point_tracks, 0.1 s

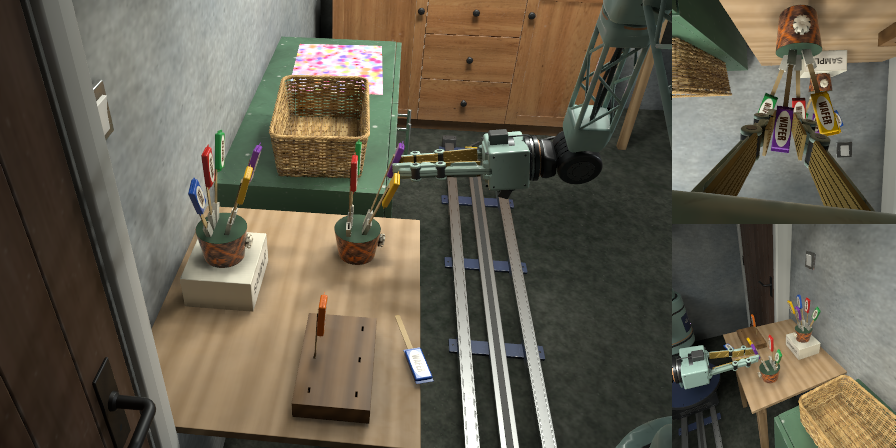R 142 -118 1310, -99 5 15, -11 45 -88, 31. Base. Camera 1687, 1 -80 -61
0: (463.4, 162.0, 1.293)
1: (404.2, 161.3, 1.333)
2: (403.9, 170.6, 1.288)
base: (0.000, 0.000, 0.000)

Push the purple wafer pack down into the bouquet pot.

0: (460.7, 168.7, 1.300)
1: (401.9, 168.0, 1.340)
2: (401.5, 177.2, 1.296)
